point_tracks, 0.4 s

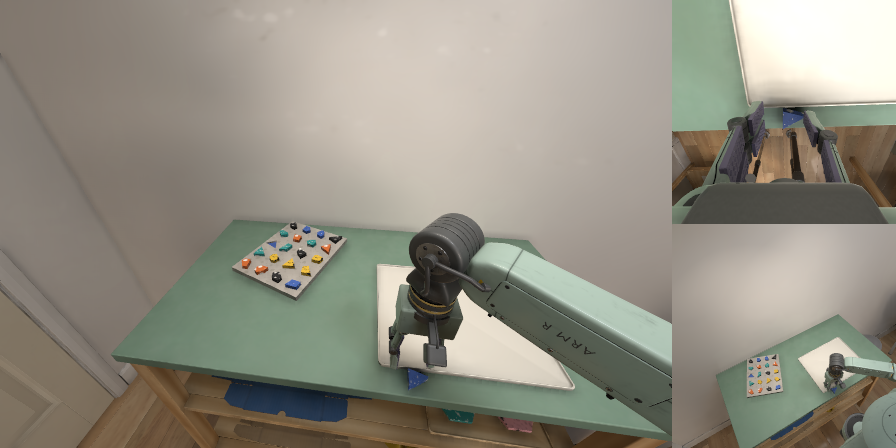R 137 234 440, 0 84 55, 99 9 -14, 51. Base. Camera 491, 0 -84 -54
0: (425.0, 310.4, 0.374)
1: (391.5, 350.3, 0.445)
2: (432.3, 356.9, 0.435)
base: (0.000, 0.000, 0.000)

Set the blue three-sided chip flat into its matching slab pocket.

0: (436.0, 326.2, 0.365)
1: (400.2, 364.8, 0.435)
2: (442.3, 372.1, 0.425)
